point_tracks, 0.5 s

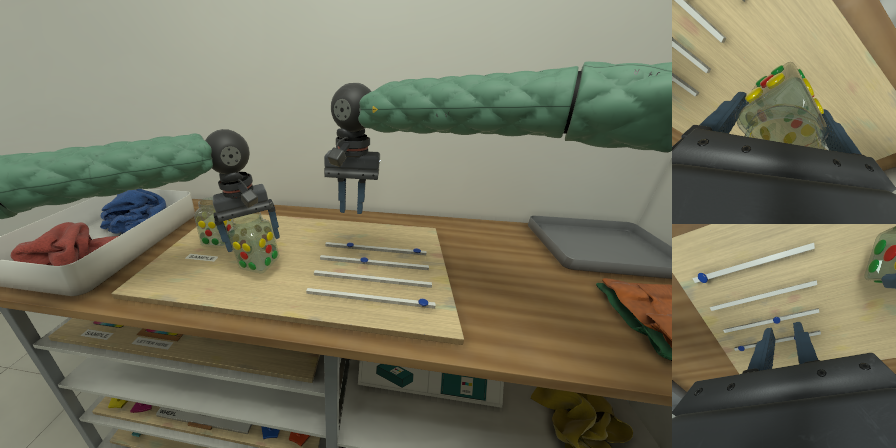R 34 -38 677, 0 89 45, -98 -8 16, 27. L -195 36 711, 12 87 49, -94 26 -24, 100. Camera 1264, 0 -89 -45
0: (351.6, 152.4, 0.623)
1: (361.0, 206.7, 0.673)
2: (340.0, 205.3, 0.681)
10: (237.9, 191.3, 0.653)
11: (226.0, 245.3, 0.697)
12: (277.0, 231.3, 0.725)

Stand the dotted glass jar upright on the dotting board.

10: (245.4, 200.5, 0.666)
11: (229.2, 254.4, 0.693)
12: (273.6, 240.5, 0.748)
